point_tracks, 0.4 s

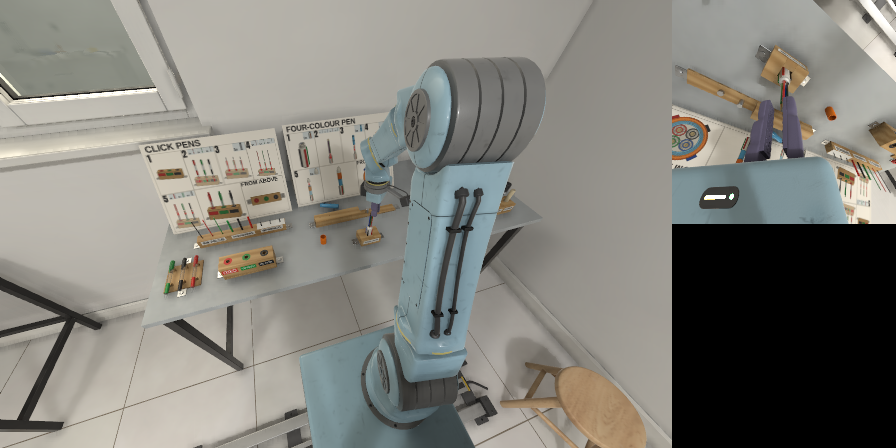R 118 -38 679, 7 71 70, -48 64 -60, 12. Camera 610, 0 -68 -73
0: (376.4, 176.8, 0.595)
1: (375.9, 207.4, 0.689)
2: (372.0, 213.8, 0.669)

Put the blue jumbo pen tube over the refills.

0: (361.3, 165.6, 0.622)
1: (361.6, 194.4, 0.724)
2: (357.4, 203.6, 0.694)
